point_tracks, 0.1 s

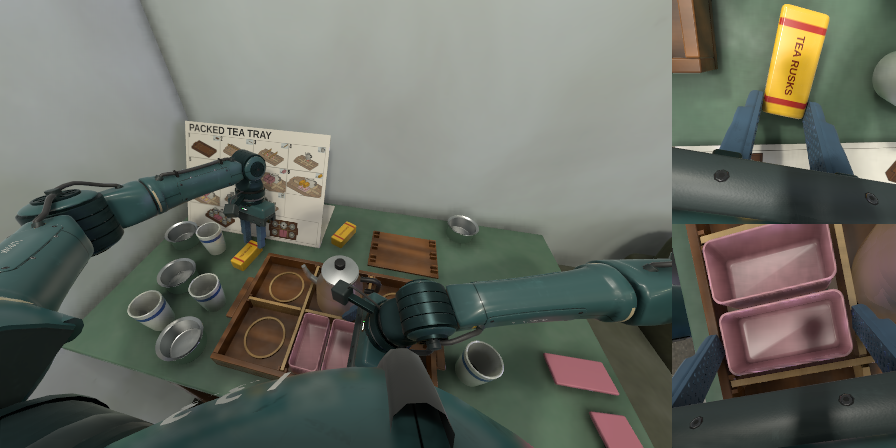R 13 224 444, -46 56 69, 23 -67 71, 109. L -222 45 660, -10 86 51, -90 -30 32, 36. Base. Camera 523, 0 -73 -69
0: (381.2, 328.7, 0.361)
1: (333.8, 386.5, 0.398)
2: (348.8, 313.2, 0.489)
10: (250.1, 199.4, 0.599)
11: (245.2, 236.3, 0.669)
12: (261.5, 242.8, 0.651)
base: (0.000, 0.000, 0.000)

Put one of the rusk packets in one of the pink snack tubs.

0: (381.4, 327.4, 0.358)
1: (333.6, 386.3, 0.395)
2: (348.9, 311.8, 0.486)
10: (249.6, 198.0, 0.596)
11: (245.2, 235.3, 0.665)
12: (260.7, 241.5, 0.649)
